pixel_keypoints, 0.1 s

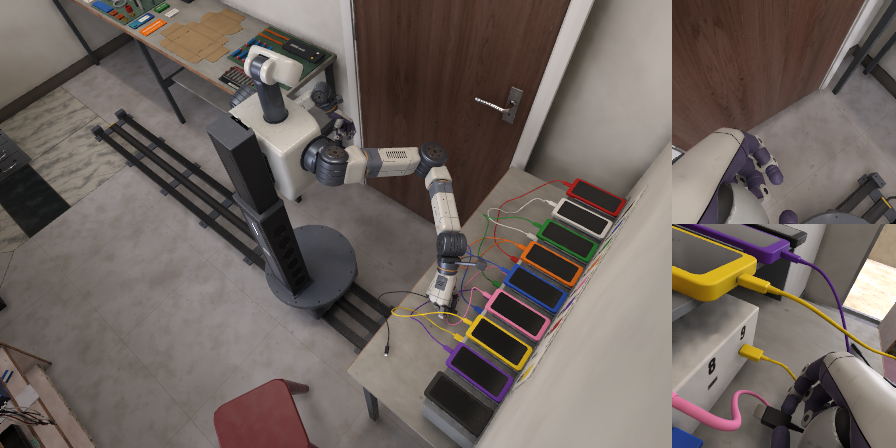R 356 271 1318, 36 70 61, -62 67 -40, 4, tips 18 33 106, 18 60 108, 6 44 65, -10 42 57, -22 41 52. L 37 -352 1803, 2 96 26, -81 17 -56, 14, tips 17 -26 106, 17 -67 108, 7 -43 74, -10 -40 66, -21 -39 60. Base. Camera 2104, -10 -54 -84

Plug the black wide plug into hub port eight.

R605593500614626499612631501t500503498i501495497m500500500r500500500l500500500 L507331500503375498512375502t500501501i500500500m500500500r500500500l501500499 B500500500
